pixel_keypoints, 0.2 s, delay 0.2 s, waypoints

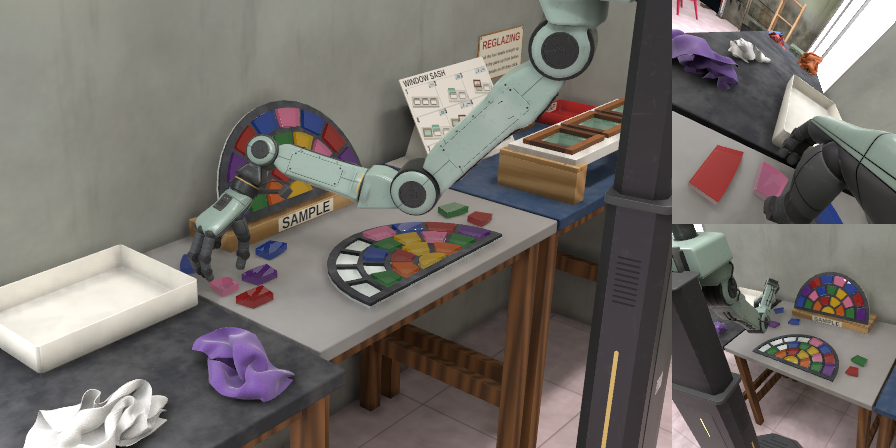R -242 93 2036, -1 92 38, -80 22 -55, 62, tips 20 16 148, 30 97 150, 8 96 150, -13 48 79. Base. Camera 927, 1 -92 -39

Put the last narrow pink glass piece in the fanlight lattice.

R385503505406572505370587504t500499500i501500500m500499500r500500500 B500500500
